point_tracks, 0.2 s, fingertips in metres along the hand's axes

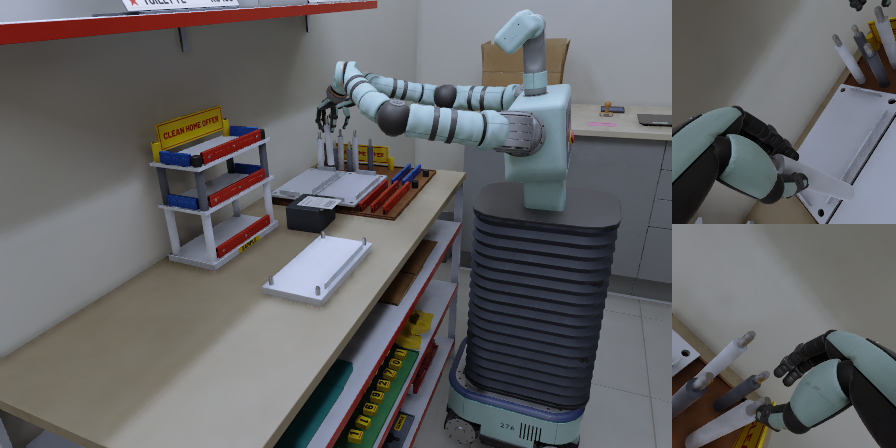R 11 -382 1952, -11 88 47, -90 -29 34, 32, tips 13 17 104, 18 61 105, 4 62 105. L -25 -311 1650, 5 91 41, 76 23 -61, 14, tips 13 -25 104, 18 -50 105, 4 -52 106. Base. Camera 1507, -5 -91 -40
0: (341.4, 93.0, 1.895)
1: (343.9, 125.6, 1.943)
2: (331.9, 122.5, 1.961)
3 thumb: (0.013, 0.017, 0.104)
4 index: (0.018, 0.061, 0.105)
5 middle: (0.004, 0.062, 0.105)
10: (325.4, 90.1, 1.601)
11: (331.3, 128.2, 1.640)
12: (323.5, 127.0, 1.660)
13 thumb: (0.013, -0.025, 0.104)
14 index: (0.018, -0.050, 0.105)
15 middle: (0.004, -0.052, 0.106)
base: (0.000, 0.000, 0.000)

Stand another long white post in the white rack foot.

0: (342.1, 99.2, 1.905)
1: (344.7, 131.5, 1.953)
2: (332.6, 128.4, 1.970)
4 index: (0.018, 0.062, 0.105)
10: (325.4, 90.1, 1.601)
11: (329.7, 128.0, 1.644)
12: (325.1, 127.2, 1.656)
13 thumb: (0.014, -0.038, 0.100)
14 index: (0.017, -0.042, 0.103)
15 middle: (0.004, -0.045, 0.103)
